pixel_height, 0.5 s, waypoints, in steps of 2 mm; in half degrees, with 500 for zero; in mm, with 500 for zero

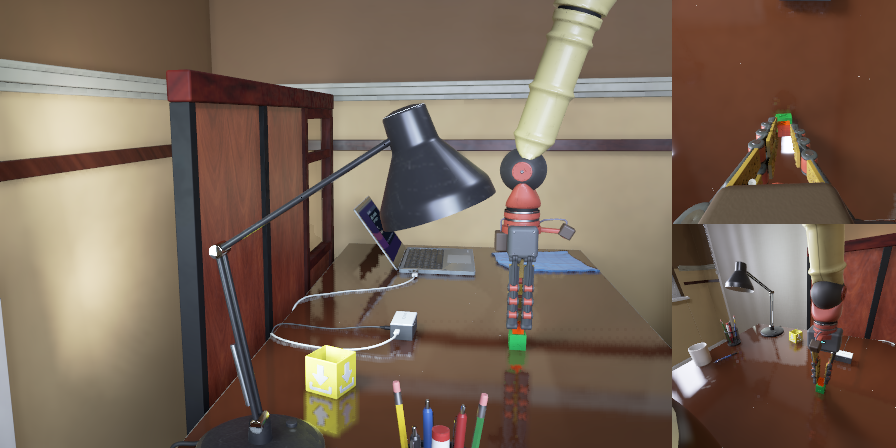R 342 375 1125, 1 100 0, 19 0 98, 20. Camera 1187, 0 17 99, 100 1 0

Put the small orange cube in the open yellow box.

R508288434500504500495
